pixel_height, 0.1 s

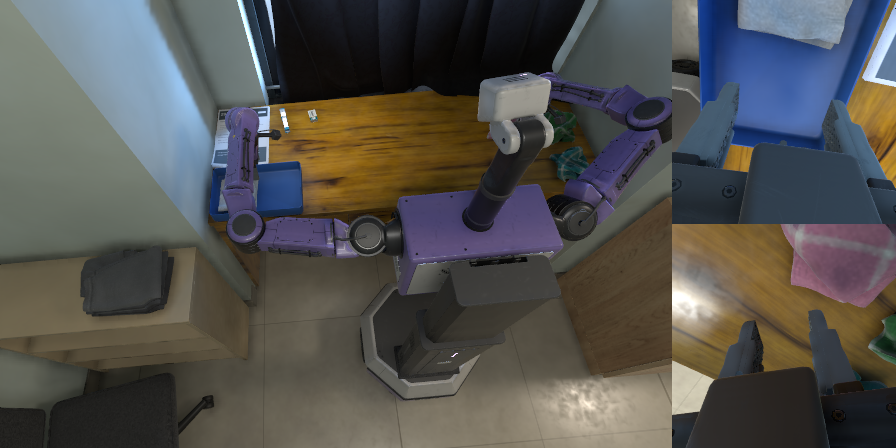R 606 1077 923, 0 100 0, 61 0 79, 40. L -312 1018 761, -6 100 -1, -9 0 100, 70. Base. Camera 1179, -4 88 47, 100 4 0

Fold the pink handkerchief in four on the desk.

R519133090500477500500 L254166161 B500500500
